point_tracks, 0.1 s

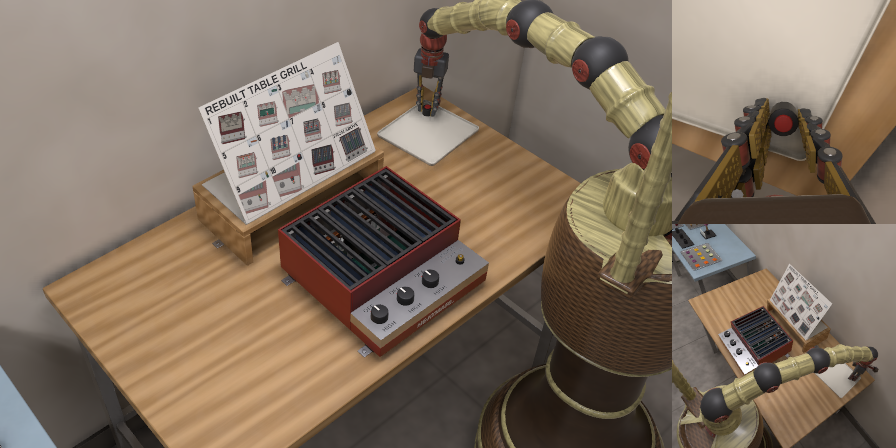R 275 -354 2451, 1 72 69, -94 -22 24, 29. Base. Camera 1503, 0 -71 -70
0: (429.5, 70.7, 2.368)
1: (434.6, 106.3, 2.445)
2: (418.7, 103.3, 2.457)
base: (0.000, 0.000, 0.000)

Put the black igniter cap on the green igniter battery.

0: (429.5, 70.7, 2.368)
1: (432.8, 106.0, 2.446)
2: (420.6, 103.7, 2.455)
